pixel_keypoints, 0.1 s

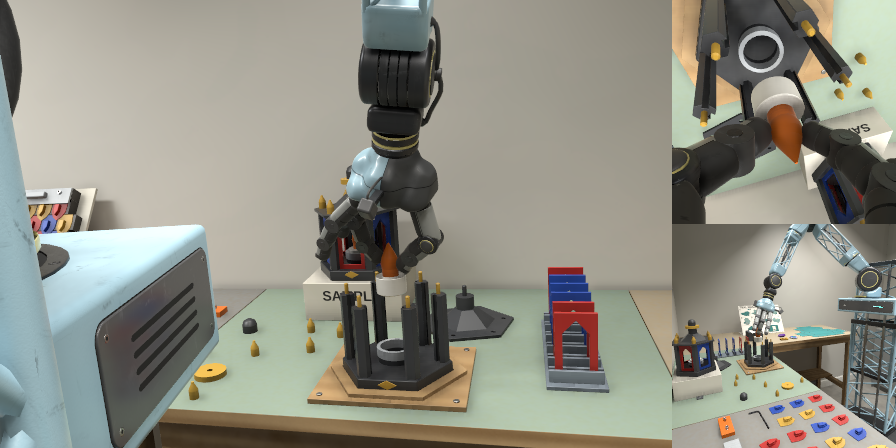R 79 45 922, 2 81 58, -88 -26 39, 20, tips 0 -21 175, 30 95 176, 0 22 177, -30 95 176. Camera 423, -8 -98 -20

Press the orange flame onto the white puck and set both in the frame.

R557471507562578510547570503t500516494i500500500m500476491r500500500
